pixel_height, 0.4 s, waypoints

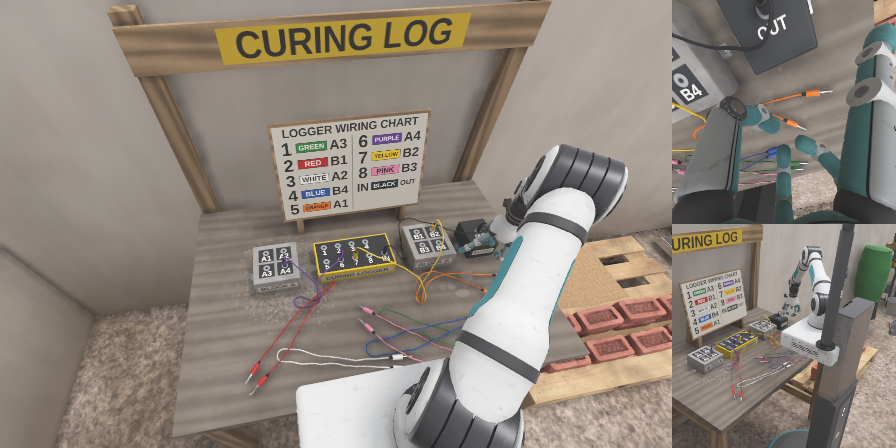R 507 830 592, -1 100 0, 39 0 -92, 26, tips 0 -21 133, 111 -36 131, 13 17 133, -12 16 132, -110 -35 132. Base. Camera 976, 0 76 64, 100 0 0

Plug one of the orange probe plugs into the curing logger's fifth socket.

R505260085500548499501t500500500i503499497m500500500r500500500l497499497 B500500500
